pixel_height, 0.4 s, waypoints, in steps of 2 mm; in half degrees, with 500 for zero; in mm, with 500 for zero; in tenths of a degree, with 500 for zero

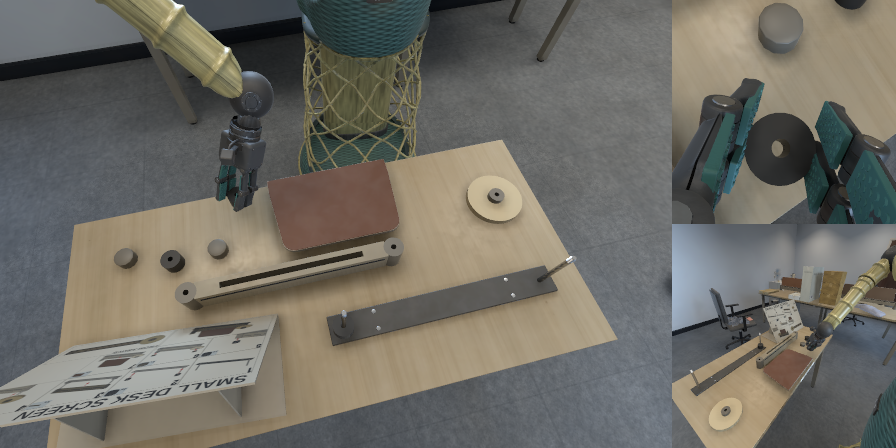R -240 683 427, -30 83 -46, -84 0 54, 40. Base. Camera 1507, -1 89 46, 100 1 0

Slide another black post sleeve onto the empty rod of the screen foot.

R297203428502474502492 B500500500
